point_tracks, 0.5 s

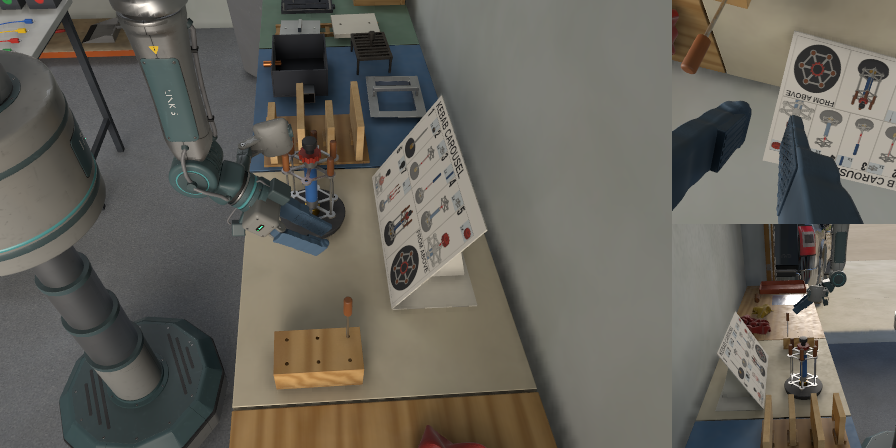R -26 12 888, 77 41 49, 0 -77 64, 28. Base. Camera 944, 1 -66 -75
0: (264.8, 200.7, 0.829)
1: (320.2, 240.0, 0.872)
2: (320.7, 219.3, 0.903)
base: (0.000, 0.000, 0.000)

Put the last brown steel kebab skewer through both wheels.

0: (269.0, 232.1, 0.796)
1: (321.1, 282.3, 0.824)
2: (328.6, 259.7, 0.854)
